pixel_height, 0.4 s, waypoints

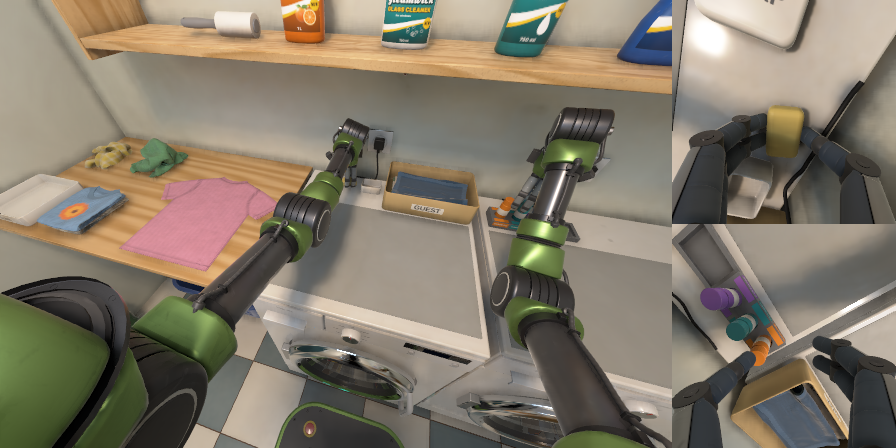R 519 444 514, 0 100 0, -66 0 -75, 62, tips 0 -40 145, 12 39 146, -12 39 146. L 49 565 762, 0 100 3, -5 -3 100, 32, tips 0 25 145, 12 -24 146, -12 -24 146. Base. Camera 583, 0 73 69, 100 0 0

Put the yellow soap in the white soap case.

R524198139500500500499t500500500i500499500m500499500 L348178022500500500485t500487496i500512497m500512497 B500499500
